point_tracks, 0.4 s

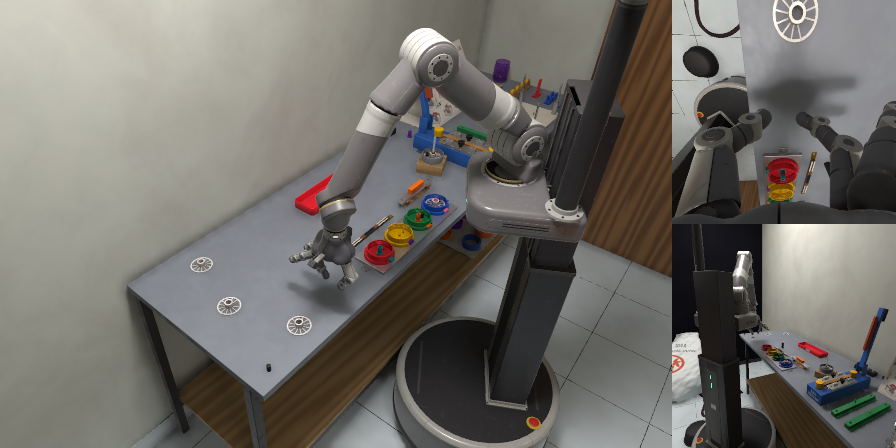R -7 150 1487, -2 72 70, -77 -46 45, 33, tips 0 -29 176, 30 125 157, 0 27 178, -30 125 157. Base. Camera 1949, 0 -78 -62
0: (333.5, 247.3, 1.403)
1: (339.9, 281.7, 1.475)
2: (325.4, 272.1, 1.498)
3: (0.000, -0.029, 0.176)
4: (0.030, 0.125, 0.157)
5: (0.000, 0.027, 0.178)
6: (-0.030, 0.125, 0.157)
base: (0.000, 0.000, 0.000)

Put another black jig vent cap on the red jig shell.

0: (307.5, 271.2, 1.334)
1: (314.7, 306.8, 1.404)
2: (299.7, 296.2, 1.427)
4: (0.030, 0.124, 0.157)
6: (-0.030, 0.124, 0.157)
